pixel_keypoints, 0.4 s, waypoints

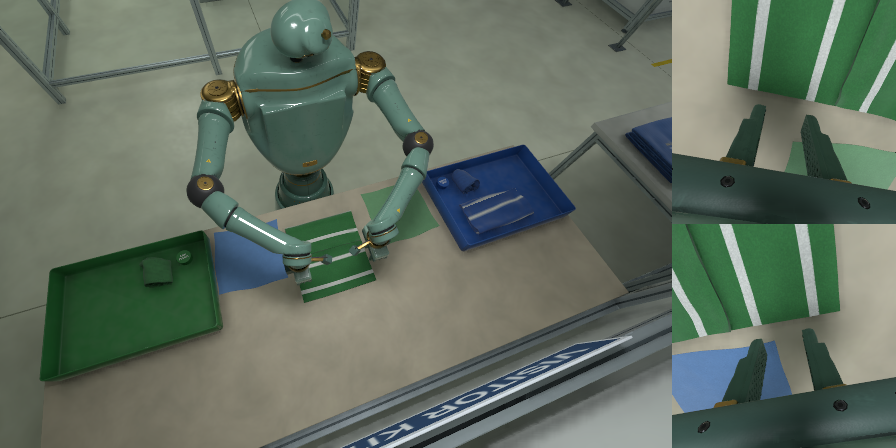R -115 162 1011, -5 40 91, 30 88 -37, 36. L 119 97 1054, -6 40 91, -30 -88 37, 36. Base. Camera 1094, 4 -46 -89

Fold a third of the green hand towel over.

R464568567465571559468593560 L536536563528542556534563557 B500500500
